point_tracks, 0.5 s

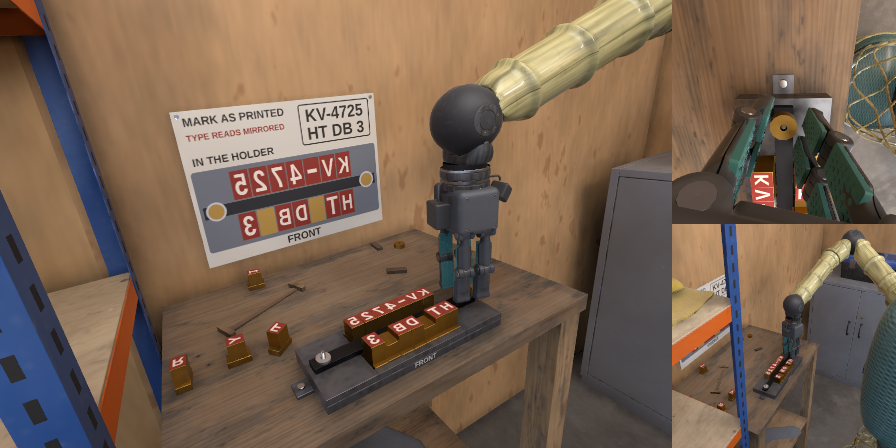R 191 86 492, 11 94 31, 16 29 -94, 31. Base. Camera 316, -11 -94 -32
0: (463.1, 203.0, 0.455)
1: (453.8, 272.7, 0.517)
2: (471.8, 288.3, 0.468)
base: (0.000, 0.000, 0.000)

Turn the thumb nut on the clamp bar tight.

0: (463.1, 203.5, 0.455)
1: (460.3, 277.3, 0.502)
2: (464.2, 283.9, 0.483)
